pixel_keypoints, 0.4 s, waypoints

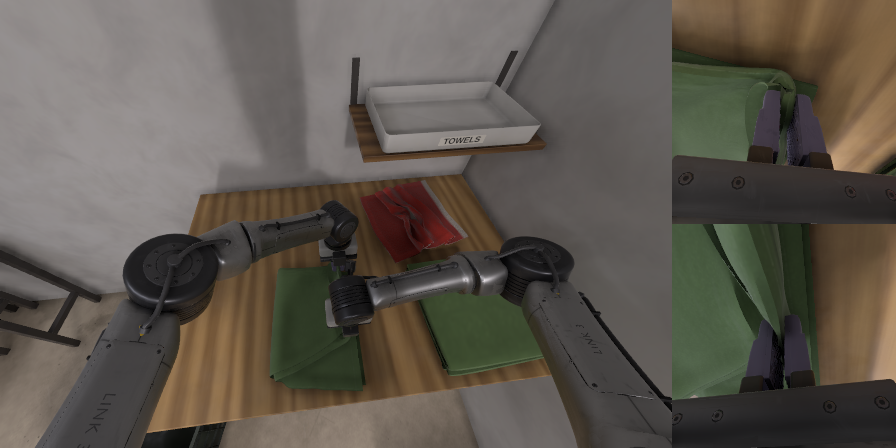R 25 230 591, -1 52 85, 99 -9 6, 6. L 5 110 681, 1 68 73, 99 -8 6, 11. Base. Camera 665, 0 -61 -80

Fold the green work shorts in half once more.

R517617526506638518521636519 L507522507513559510499562510 B500500500
